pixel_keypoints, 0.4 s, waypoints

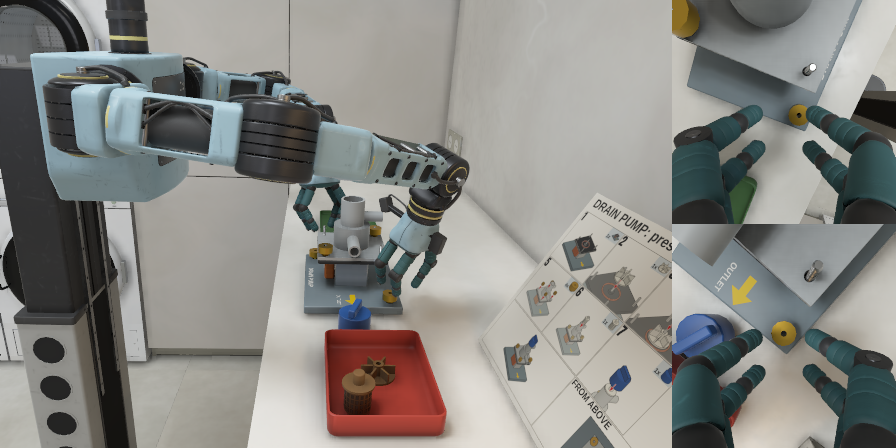R 113 99 899, -23 83 50, 73 -20 66, 36, tips 19 -26 131, 19 26 131, -19 26 131, -19 -26 131. L -28 -1 1094, 8 99 11, -92 11 -38, 36, tips 19 26 131, 19 -26 131, -19 -26 131, -19 26 131. Base. Camera 463, 4 -94 -34

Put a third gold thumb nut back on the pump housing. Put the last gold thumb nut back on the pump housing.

R582516509553605509571592506i500500500m500500500r500500500 L464446510464530510481522520t501500500i500499500m500500500r500500500 B500500500
